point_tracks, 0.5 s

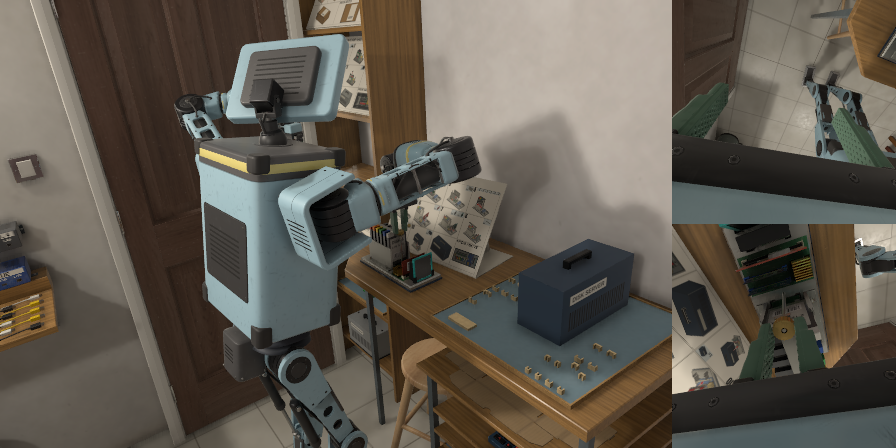R 200 13 1550, 11 92 39, -88 27 -39, 23. L -155 -240 1766, 12 92 39, 60 25 -76, 110. Base. Camera 791, -12 -92 -39
0: (396.4, 191.3, 1.503)
1: (404.5, 225.4, 1.558)
2: (393.2, 229.2, 1.541)
10: (286.4, 122.2, 1.720)
11: (301.4, 158.3, 1.717)
12: (282.1, 153.1, 1.816)
base: (0.000, 0.000, 0.000)

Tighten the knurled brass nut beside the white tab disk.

0: (396.4, 191.3, 1.503)
1: (404.5, 227.2, 1.546)
2: (393.2, 227.6, 1.553)
10: (286.3, 122.1, 1.720)
11: (301.4, 158.3, 1.717)
12: (282.1, 153.1, 1.816)
